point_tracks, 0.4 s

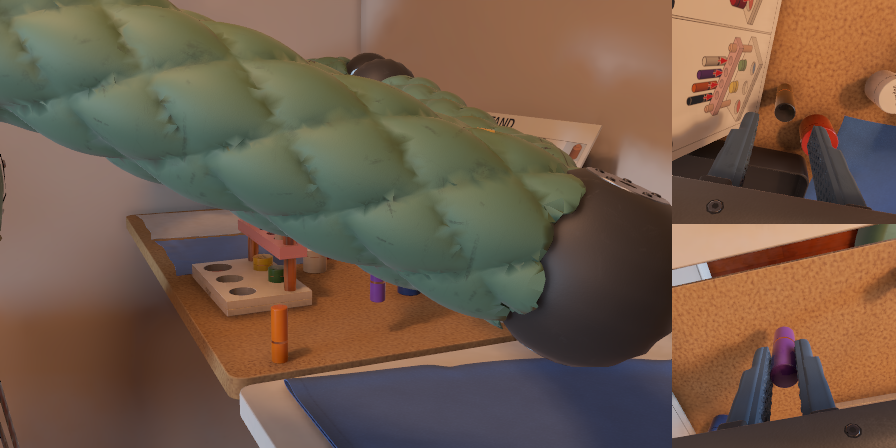R 55 47 948, -1 98 22, -91 8 -40, 19. L 55 -46 1320, 0 98 22, -91 9 -39, 41. Base. Camera 354, 0 -98 -22
0: (380.0, 166.6, 0.921)
1: (391.5, 258.6, 0.955)
2: (364.2, 261.7, 0.940)
10: (367.0, 129.5, 1.294)
11: (350.6, 198.6, 1.308)
12: (381.5, 196.1, 1.332)
base: (0.000, 0.000, 0.000)

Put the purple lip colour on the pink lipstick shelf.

0: (360.5, 135.7, 0.976)
1: (370.4, 223.9, 1.009)
2: (347.5, 226.0, 0.995)
10: (366.9, 129.7, 1.294)
11: (350.6, 198.8, 1.309)
12: (381.5, 196.3, 1.333)
